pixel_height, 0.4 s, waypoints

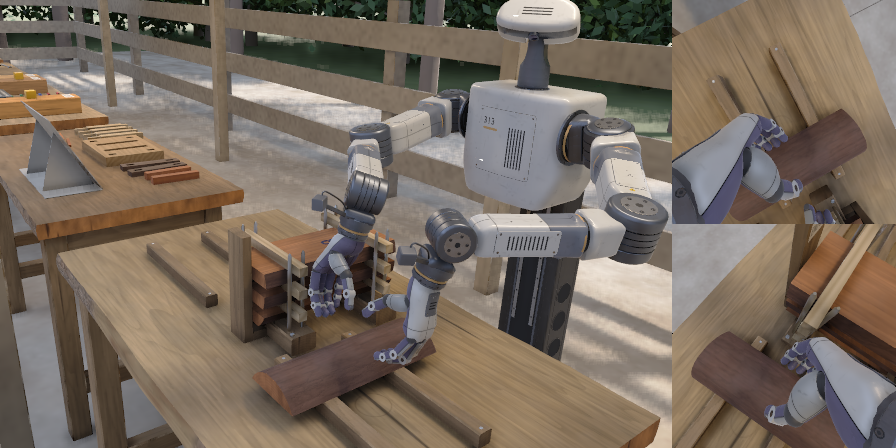R 14 553 1024, 12 81 -58, -63 51 58, 65, tips 15 7 124, 21 87 125, 4 86 125, -13 87 122, -28 89 109. L 86 550 926, -68 59 44, -32 -77 55, 60, tips 15 -9 124, 21 -84 126, 4 -84 125, -13 -85 122, -28 -87 109. Base. Camera 688, 1 35 94, 100 -3 0

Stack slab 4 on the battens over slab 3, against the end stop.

R332337070499508497499t500501500i500500500m500500500r500500500l500499500 L370359082500500500499t500500500i500500500m500500500r500500500l500501501
